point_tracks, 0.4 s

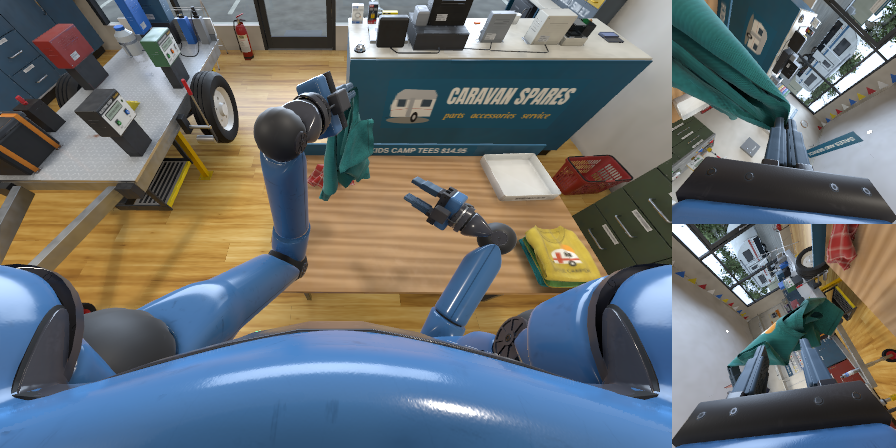R 212 -93 610, -71 -57 41, -16 70 70, 45. L 21 -275 468, 46 -64 61, -36 -77 -54, 4. Base. Head 0 60. Camera 870, 0 -50 -87
0: (453.6, 213.2, 0.561)
1: (417.6, 179.0, 0.588)
2: (408.1, 198.2, 0.633)
10: (315.6, 110.9, 0.394)
11: (343.2, 85.2, 0.461)
12: (347.0, 97.6, 0.474)
base: (0.000, 0.000, 0.000)
head: (-0.001, 1.047)

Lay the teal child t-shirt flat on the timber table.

0: (442.9, 212.5, 0.552)
1: (411.7, 174.0, 0.582)
2: (397.7, 195.9, 0.621)
10: (321.1, 107.2, 0.399)
11: (344.4, 81.9, 0.468)
12: (348.2, 93.5, 0.480)
head: (0.001, 1.047)
